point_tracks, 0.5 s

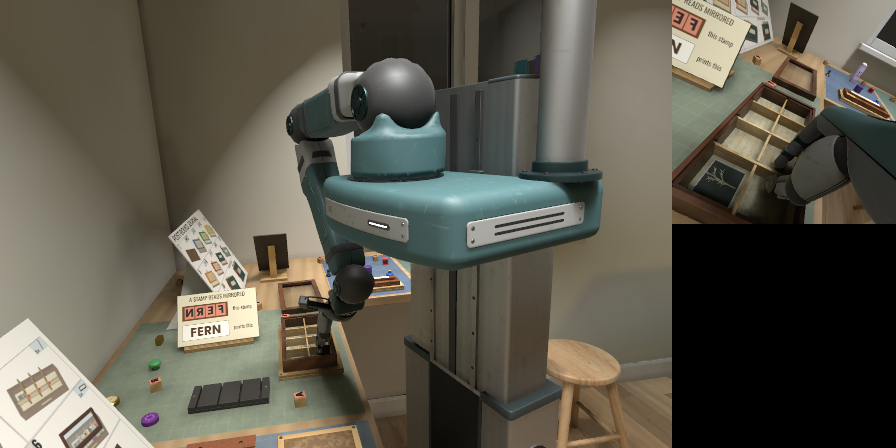R -38 279 938, -25 94 23, -5 -25 97, 5, tips 15 33 125, 16 61 125, 6 43 74. Base. Camera 503, -5 -98 -21
0: (331.5, 297.1, 0.911)
1: (318.5, 346.9, 0.926)
2: (318.4, 341.2, 0.950)
3: (0.015, 0.033, 0.125)
4: (0.016, 0.061, 0.125)
5: (0.006, 0.043, 0.074)
base: (0.000, 0.000, 0.000)

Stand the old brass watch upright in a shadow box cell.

0: (325.2, 279.0, 0.906)
1: (312.8, 330.2, 0.918)
2: (312.4, 323.8, 0.946)
3: (0.015, 0.027, 0.125)
4: (0.015, 0.067, 0.125)
5: (0.006, 0.044, 0.074)
